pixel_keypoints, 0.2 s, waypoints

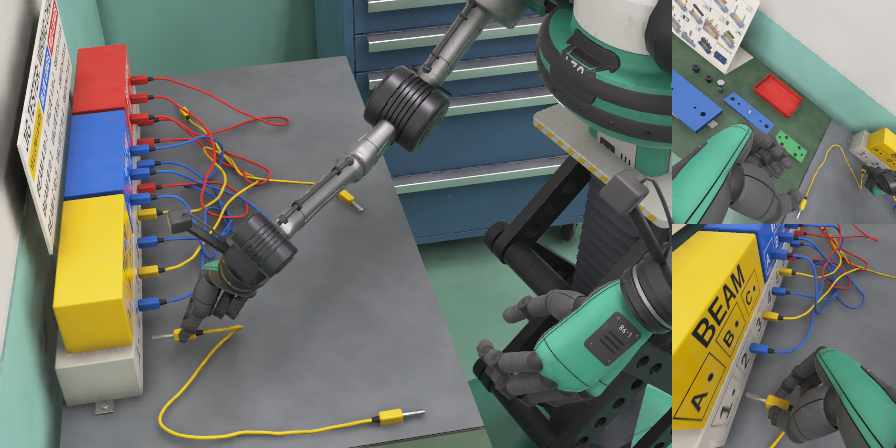R -200 141 1260, -49 83 29, -6 -36 93, 2, tips 17 34 124, 17 57 126, 6 45 63, -10 43 56, -22 41 51. L 155 101 860, -46 4 89, 54 -78 31, 25, tips 15 -26 124, 21 -67 126, 4 -67 125, -12 -68 122, -27 -69 109. Base. Camera 939, -3 -78 -62

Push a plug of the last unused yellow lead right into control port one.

R391545500351658501352650498t501516494i502484494m500500500r500500500l501499500 L757678500679630501653696499m500500500r500500500l500500500 B500500500
